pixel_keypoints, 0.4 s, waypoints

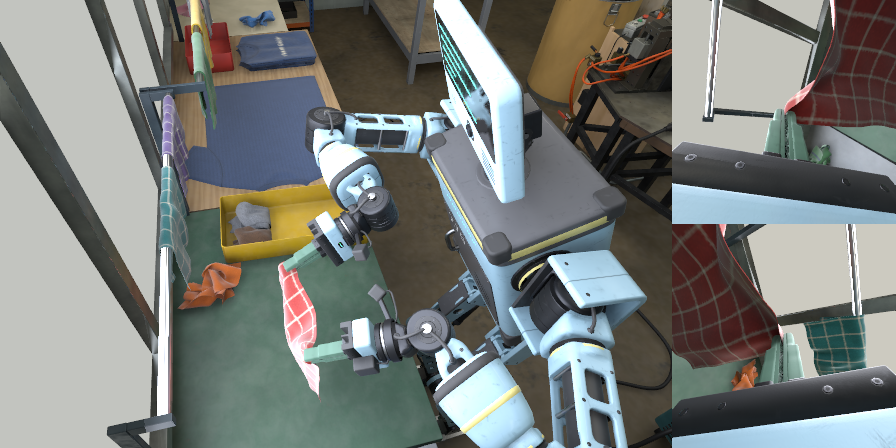R -89 84 899, -84 55 1, -37 -55 -75, 2. L -41 227 775, -93 25 26, 36 55 75, 2. Base. Camera 1086, 2 -66 -75

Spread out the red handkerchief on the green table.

R481493541442549556437544562 L514646547461674560455671567 B500500500
